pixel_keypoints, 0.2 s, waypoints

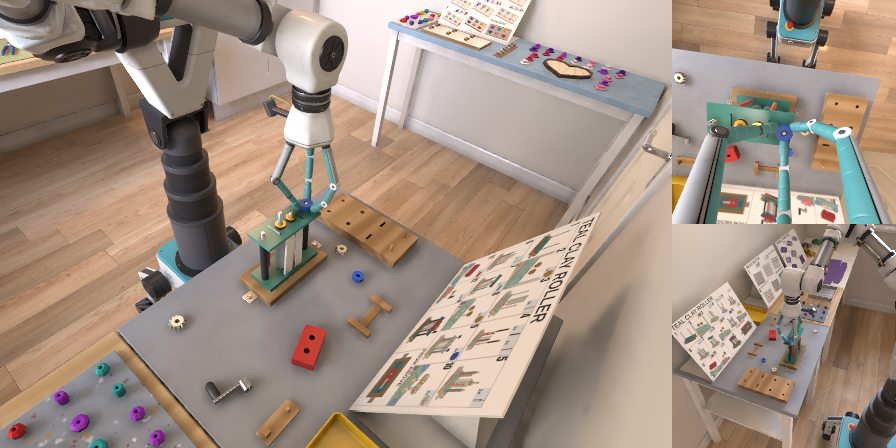R -57 -40 735, -9 72 69, 88 -27 40, 19, tips 0 -16 198, 14 8 199, -14 8 199. Base. Camera 637, 10 -72 -69

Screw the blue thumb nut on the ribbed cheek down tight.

R472388500463466510476469490t500508498i486493495m514492495 B500500500
